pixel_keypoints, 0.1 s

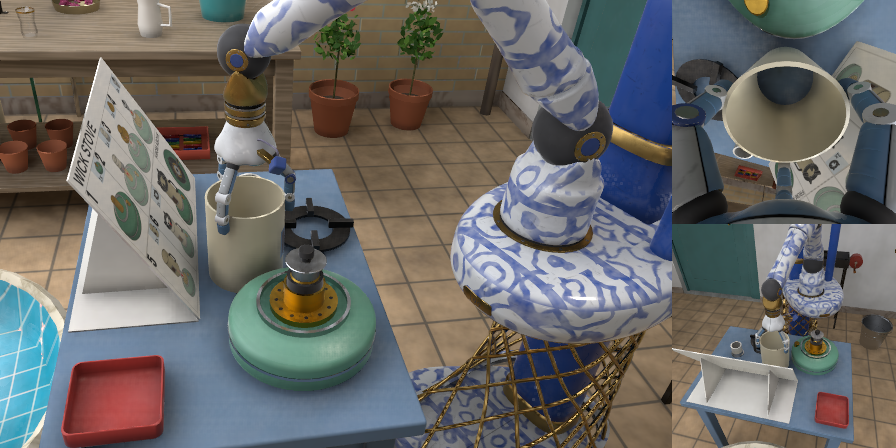R -144 -33 1016, -7 81 58, -99 2 -14, 121, tips 0 -67 147, 61 34 146, -59 34 146. Base. Camera 1424, 7 -81 -58

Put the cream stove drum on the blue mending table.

R409368499455466500364468499t500499500i500499500m500500500 B500500500
